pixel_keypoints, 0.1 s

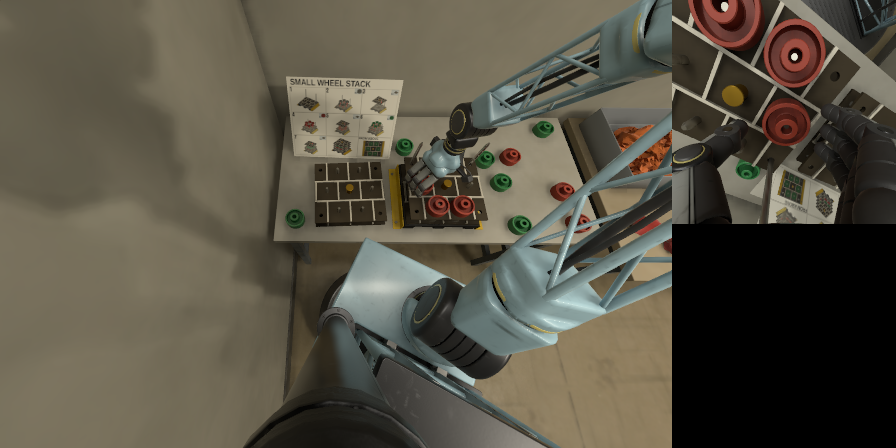R 325 -158 807, -1 32 95, -88 45 -16, 99, tips 0 -61 176, 30 57 178, 0 61 178, -30 57 178. Base. Camera 868, 0 -33 -94

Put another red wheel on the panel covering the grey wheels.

R622394461619416466587437468t500498500i500503500m500502499r500503500 B500500500
